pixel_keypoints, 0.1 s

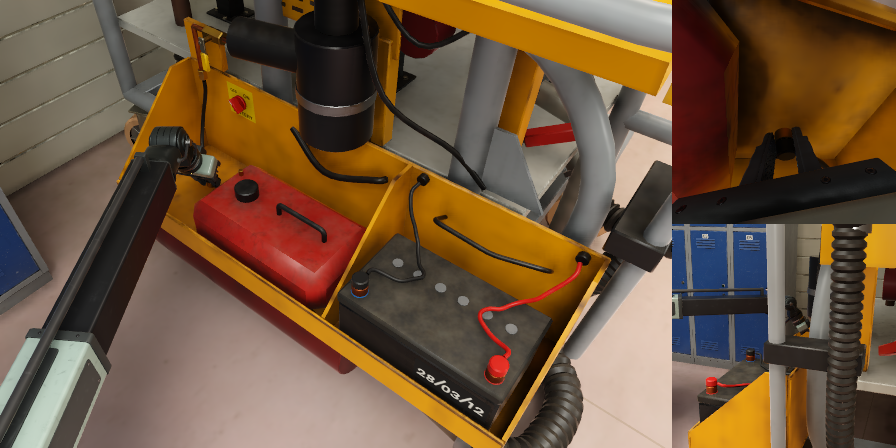R -319 -109 1404, 11 24 97, -97 -18 15, 25. Camera 1008, 0 -69 -72

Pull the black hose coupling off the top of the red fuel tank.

R358411501388439499361431503
